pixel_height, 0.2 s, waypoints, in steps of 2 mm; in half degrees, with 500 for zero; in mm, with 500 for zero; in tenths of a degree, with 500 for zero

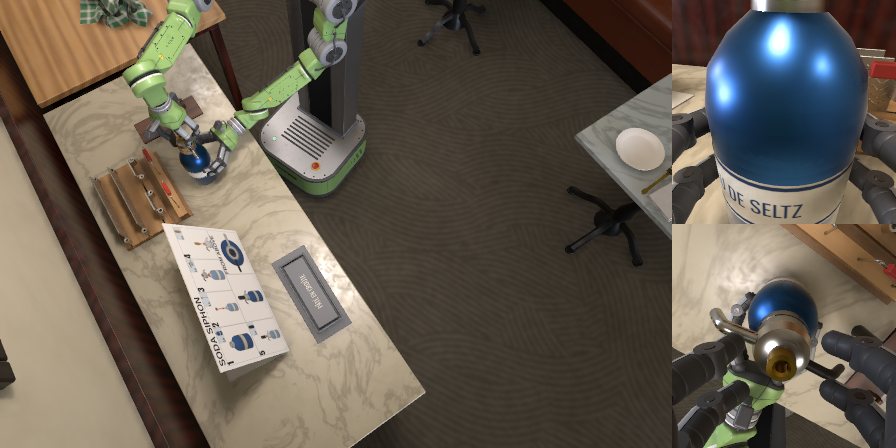R -448 1129 677, 0 100 0, -93 0 37, 50, tips 19 -33 147, 18 33 147, -18 33 146, -18 -33 147. L -442 1293 680, -71 17 -68, -69 0 72, 82, tips 18 49 147, 18 -49 147, -18 -49 147, -18 50 147. Base. Camera 2180, 0 94 34, 100 0 0

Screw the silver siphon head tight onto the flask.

R180134525500447500501t500500499i500501499m500500500r500500500 L198160443501500499484t500479499i500536494m500536494r500462494 B500499500
